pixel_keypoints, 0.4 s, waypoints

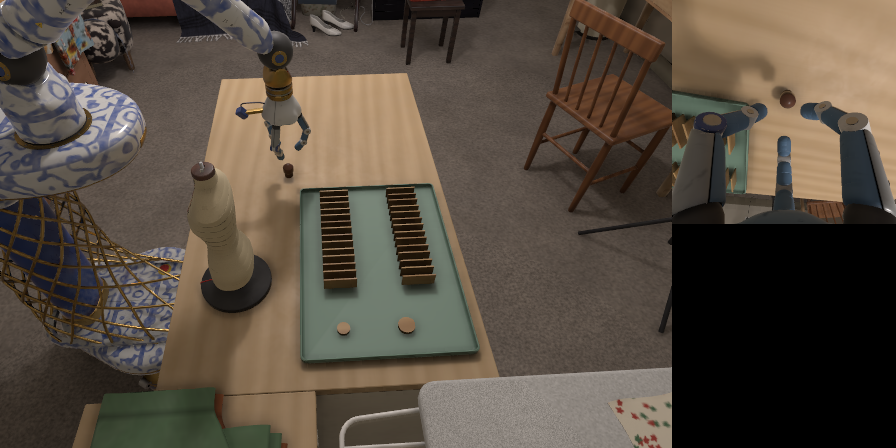R -126 -190 1103, 0 66 75, 27 -72 64, 45, tips 0 -30 146, 26 15 146, -27 16 146. Base. Camera 803, 0 -66 -75

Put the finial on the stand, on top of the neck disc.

R447357554448424552455404546t500500500i499499500m500499500 B500500500
